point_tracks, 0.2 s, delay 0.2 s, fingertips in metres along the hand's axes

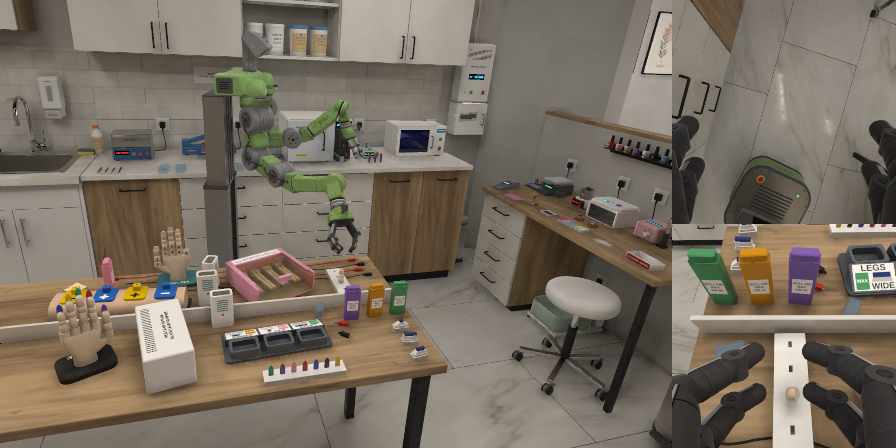R 35 85 1593, 16 93 -34, -96 6 -28, 28, tips 19 -22 147, 18 22 147, -18 23 147, -18 -23 146. L 85 -386 2477, 22 89 40, 50 25 -83, 126, tips 18 74 147, 18 -74 147, -18 -74 147, -18 74 147. Base. Camera 836, 5 -92 -38
0: (339.2, 215.8, 1.634)
1: (351.3, 246.6, 1.600)
2: (338.3, 247.7, 1.587)
3 thumb: (0.019, -0.022, 0.147)
4 index: (0.018, 0.022, 0.147)
5 middle: (-0.018, 0.023, 0.147)
6 ring: (-0.018, -0.023, 0.146)
10: (346.0, 131.5, 2.428)
11: (357.7, 154.5, 2.416)
12: (343.7, 151.1, 2.537)
13 thumb: (0.018, 0.074, 0.147)
14 index: (0.018, -0.074, 0.147)
15 middle: (-0.018, -0.074, 0.147)
16 ring: (-0.018, 0.074, 0.147)
base: (0.000, 0.000, 0.000)

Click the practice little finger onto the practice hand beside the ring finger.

0: (336.2, 235.6, 1.654)
1: (347.8, 266.4, 1.619)
2: (334.9, 267.6, 1.606)
10: (346.0, 131.5, 2.428)
11: (357.7, 154.4, 2.416)
12: (343.7, 151.1, 2.537)
